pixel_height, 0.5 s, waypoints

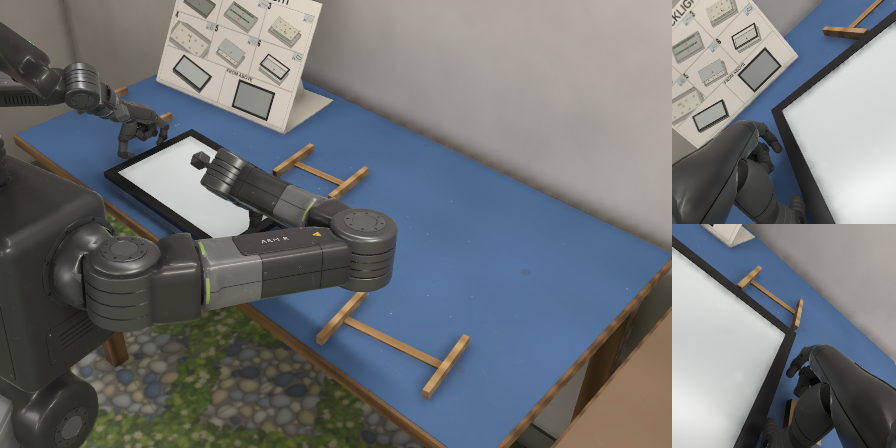R -116 943 1144, 0 100 1, 69 -1 72, 40, tips 21 8 113, 15 82 115, 6 44 74, -10 40 66, -22 39 59. L -411 943 1424, 1 100 1, -69 1 -72, 41, tips 20 -8 112, 15 -83 115, 7 -43 74, -10 -40 66, -21 -39 60. Base. Camera 971, 0 63 78, 100 0 0

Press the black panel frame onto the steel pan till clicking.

R274208093500500500497t494503500i499500499m500500500r500500500l500500500 L134129086500500500496t495497500i500501499m500499500r500500500l500500500 B500500500
